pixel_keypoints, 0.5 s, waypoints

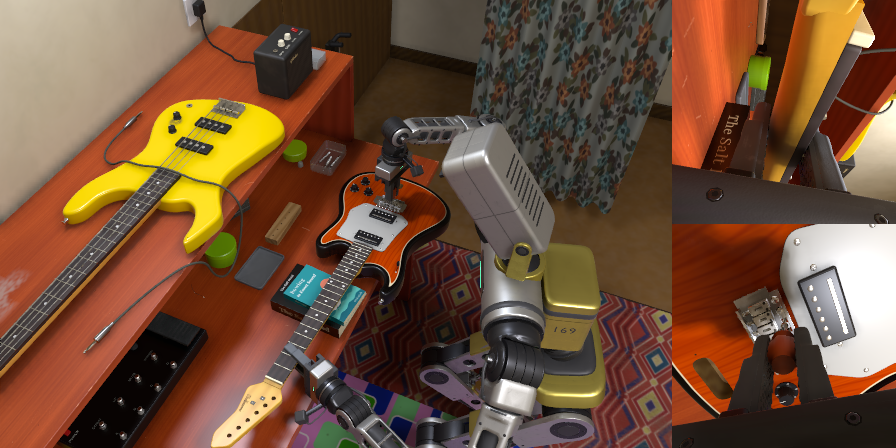R 154 -83 1793, 1 72 70, -60 56 -57, 17. L -104 294 1486, -68 -51 52, 1 -72 -70, 22. Base. Camera 1368, -3 -68 -73

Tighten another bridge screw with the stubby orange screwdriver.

R557402500551449499558458501 L489742502454688507454695497 B500500500
